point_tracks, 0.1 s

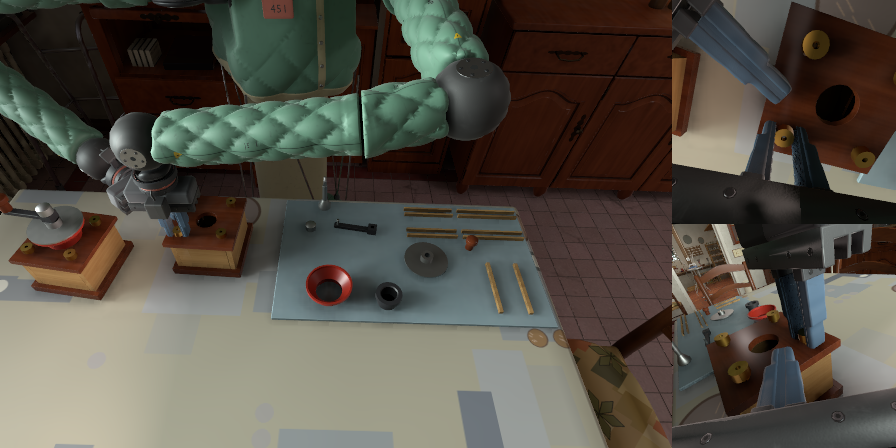R -326 -24 812, 82 54 -19, -54 62 -57, 0. L -306 10 779, -3 66 75, 100 2 3, 19. Base. Camera 716, 3 -66 -75
0: (130.1, 179.9, 0.835)
1: (176.8, 208.2, 0.818)
2: (169.1, 214.1, 0.806)
10: (158.2, 182.6, 0.689)
11: (186.8, 228.3, 0.780)
12: (166.6, 227.9, 0.779)
base: (0.000, 0.000, 0.000)

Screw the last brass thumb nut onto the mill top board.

0: (130.2, 182.6, 0.839)
1: (177.0, 211.9, 0.826)
2: (169.4, 217.9, 0.814)
10: (157.9, 182.8, 0.688)
11: (183.6, 229.4, 0.777)
12: (169.5, 227.3, 0.779)
base: (0.000, 0.000, 0.001)
